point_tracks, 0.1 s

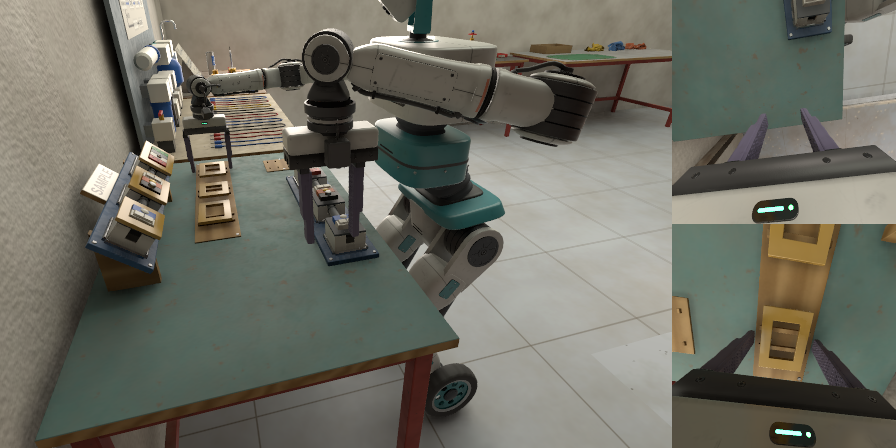R -415 -193 1346, 1 87 49, -96 14 -24, 108. L -7 10 641, 1 87 49, 96 -15 24, 62. Base. Camera 508, -1 -87 -49
0: (205.1, 130.1, 1.287)
1: (230.5, 163.3, 1.361)
2: (191.0, 167.5, 1.330)
10: (329.7, 157.8, 0.582)
11: (355.1, 225.7, 0.651)
12: (305.8, 233.4, 0.631)
base: (0.000, 0.000, 0.000)

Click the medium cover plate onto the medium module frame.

0: (205.1, 130.1, 1.287)
1: (224.5, 164.0, 1.356)
2: (197.3, 166.9, 1.335)
